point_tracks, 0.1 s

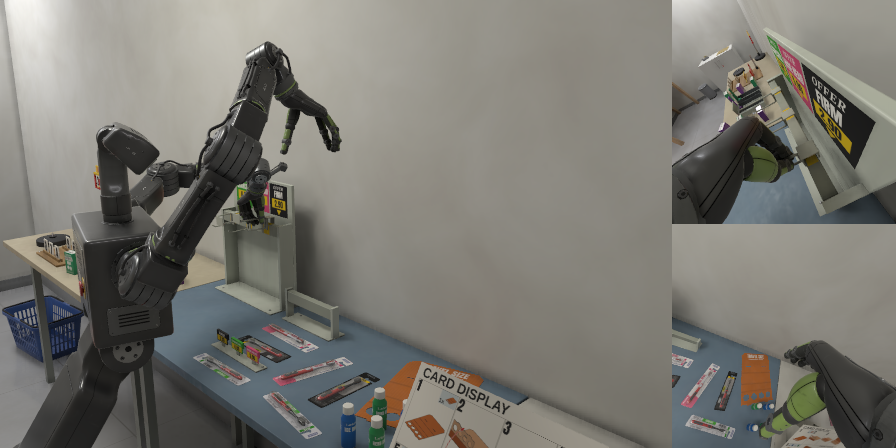R -64 -176 1488, 1 97 25, 89 -12 43, 96, tips 15 -12 123, 21 106 124, 4 106 125, -13 107 122, -28 104 102. L -257 -14 2183, 20 90 39, 66 17 -74, 0, tips 15 -41 125, 21 -51 126, 4 -51 125, -13 -47 122, -28 -51 109. Base. Camera 863, -1 -97 -26
0: (306.2, 93.6, 1.458)
1: (283.8, 148.4, 1.463)
2: (329.7, 144.9, 1.513)
3: (0.015, -0.012, 0.123)
4: (0.021, 0.106, 0.124)
5: (0.004, 0.106, 0.125)
6: (-0.013, 0.107, 0.122)
7: (-0.028, 0.104, 0.102)
10: (250.0, 186.0, 2.137)
11: (260.7, 219.2, 2.176)
12: (257.4, 218.3, 2.191)
13: (0.015, -0.041, 0.125)
14: (0.021, -0.051, 0.126)
15: (0.004, -0.051, 0.125)
16: (-0.013, -0.047, 0.122)
17: (-0.028, -0.051, 0.109)
base: (0.000, 0.000, 0.000)

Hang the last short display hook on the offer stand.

0: (306.2, 93.6, 1.457)
1: (283.7, 148.4, 1.463)
2: (329.7, 144.9, 1.513)
10: (250.0, 189.2, 2.139)
11: (260.7, 222.3, 2.178)
12: (257.4, 221.3, 2.193)
13: (0.016, -0.049, 0.123)
14: (0.021, -0.048, 0.125)
16: (-0.013, -0.046, 0.122)
17: (-0.029, -0.050, 0.109)
